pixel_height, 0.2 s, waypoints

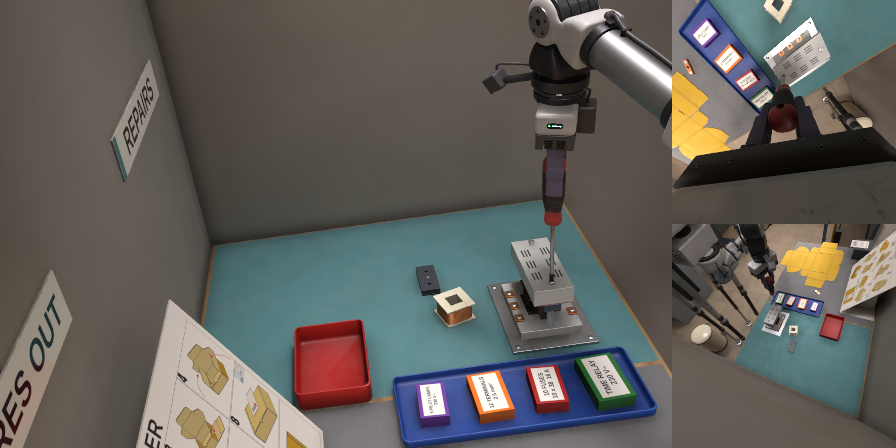R 232 510 864, -1 100 1, 32 0 95, 31. Base. Camera 785, -7 53 84, 99 13 0

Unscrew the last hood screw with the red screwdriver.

R554181272500439499491 B500500500
